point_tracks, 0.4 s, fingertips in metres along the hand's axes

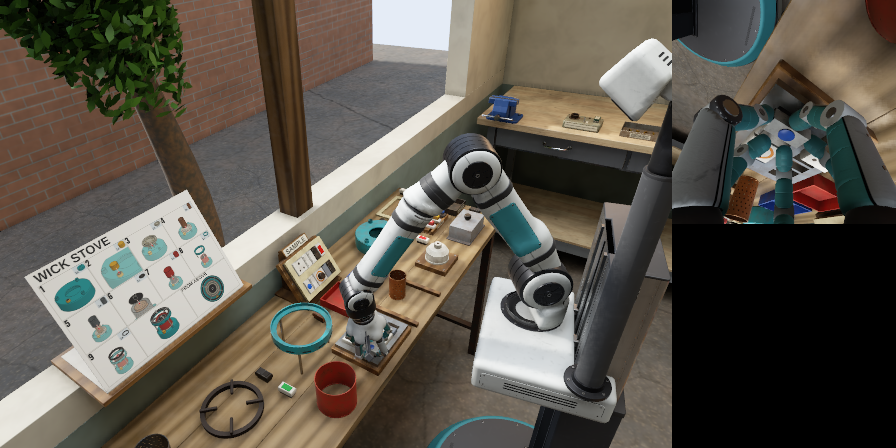R 99 337 1304, 20 69 70, -62 -46 63, 37, tips 0 -29 146, 21 -7 143, 17 25 146, -12 17 143, -21 -7 143. Base. Camera 1056, -5 -84 -54
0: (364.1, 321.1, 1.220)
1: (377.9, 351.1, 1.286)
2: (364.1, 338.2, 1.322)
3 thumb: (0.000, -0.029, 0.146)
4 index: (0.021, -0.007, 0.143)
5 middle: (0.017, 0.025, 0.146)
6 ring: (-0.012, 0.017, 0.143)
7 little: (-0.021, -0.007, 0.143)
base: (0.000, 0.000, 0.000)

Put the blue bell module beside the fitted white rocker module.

0: (364.4, 321.4, 1.220)
1: (378.0, 351.2, 1.287)
2: (364.6, 338.6, 1.322)
5 middle: (0.017, 0.024, 0.146)
6 ring: (-0.012, 0.016, 0.143)
7 little: (-0.022, -0.007, 0.143)
